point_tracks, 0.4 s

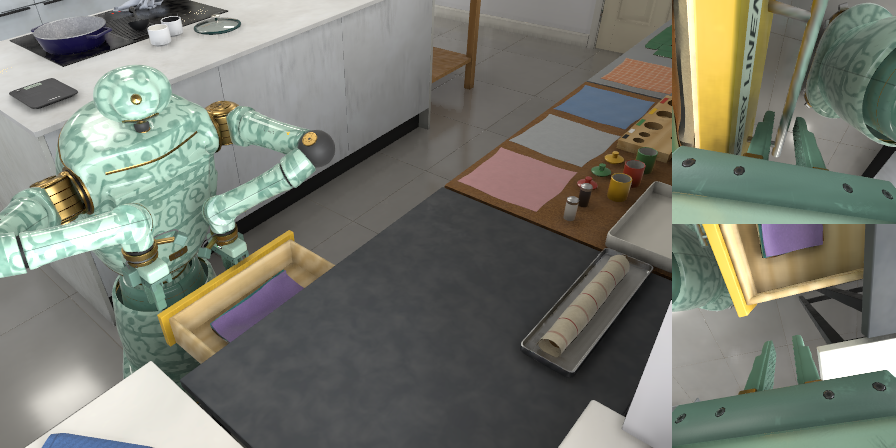R -388 166 1271, 6 80 59, 73 37 -58, 22. L -278 134 1598, 7 80 59, -73 -36 58, 24. Base. Camera 1734, -6 -80 -60
0: (141.9, 256.9, 1.200)
1: (150.4, 295.3, 1.284)
2: (161.2, 304.1, 1.259)
10: (224.8, 237.3, 1.528)
11: (227.7, 268.8, 1.611)
12: (238.1, 275.4, 1.586)
base: (0.000, 0.000, 0.000)

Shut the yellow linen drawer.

0: (142.0, 257.0, 1.201)
1: (150.5, 295.4, 1.284)
2: (161.3, 304.1, 1.259)
10: (224.9, 237.5, 1.528)
11: (230.5, 270.7, 1.604)
12: (235.3, 273.8, 1.593)
